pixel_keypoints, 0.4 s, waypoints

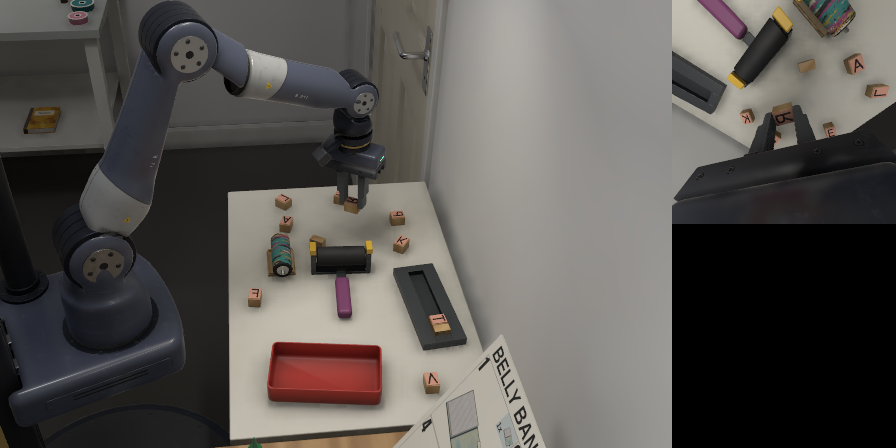R 32 -48 1501, 1 79 61, -90 -26 35, 27. Base. Camera 1000, 1 -78 -62

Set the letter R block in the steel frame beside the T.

R561433426572516433552516426 B500500500
